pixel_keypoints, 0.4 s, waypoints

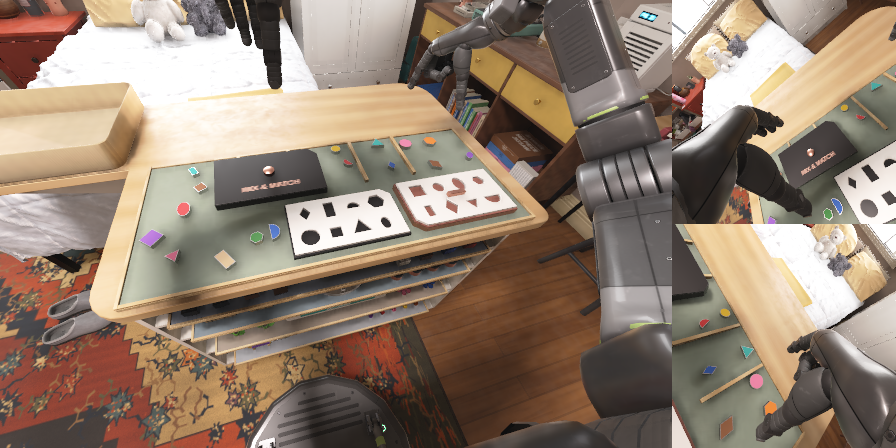R 207 -273 529, -3 60 80, -71 -57 40, 72, tips 15 -12 123, 15 105 124, 6 43 74, -10 40 66, -21 39 60. L -78 -202 302, -3 60 80, 22 78 -58, 96, tips 15 12 123, 21 -106 124, 4 -106 125, -13 -107 122, -28 -104 102. Base. Camera 416, 4 -60 -80

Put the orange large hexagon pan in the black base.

R624202513620319508580294512t500500500i500500501m500500500r500500499l500500500 L420084517445279512437222510 B520424523
